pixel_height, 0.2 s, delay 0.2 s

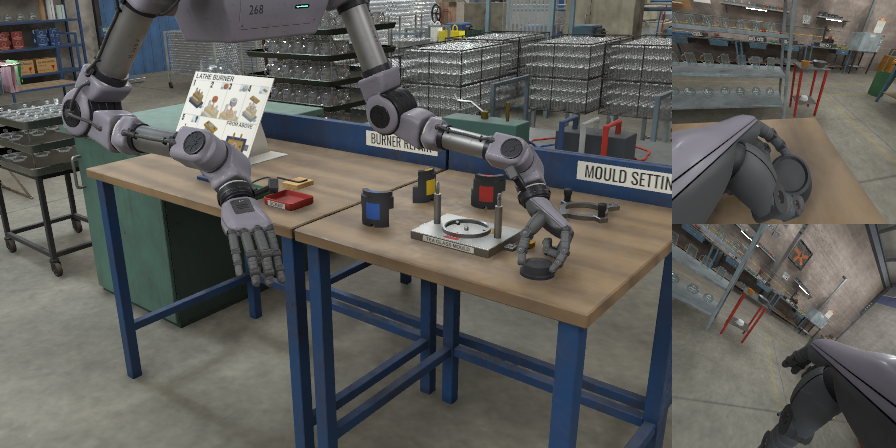R -137 461 1054, 11 95 -28, 37 -30 -88, 96, tips 15 -12 123, 26 105 124, 5 106 125, -16 106 122, -40 102 103. L 379 532 1226, -41 79 -46, -81 -8 59, 32, tips 15 -13 124, 23 -77 125, 5 -43 72, -11 -40 64, -27 -38 57. Base. Camera 552, -1 33 94, 100 4 0

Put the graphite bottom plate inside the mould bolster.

L537239066500499500484t502479497i499518497m500500495r500500495l500500497 B500500500
